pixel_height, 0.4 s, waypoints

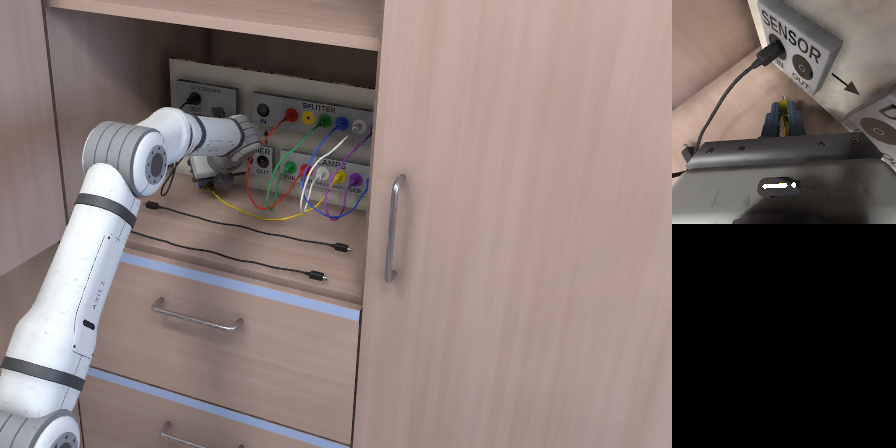R -242 639 1520, -37 67 64, 87 1 49, 11. Base. Camera 655, 2 43 90, 100 -5 0

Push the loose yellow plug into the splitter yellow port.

R221133144513529505489 B500500500
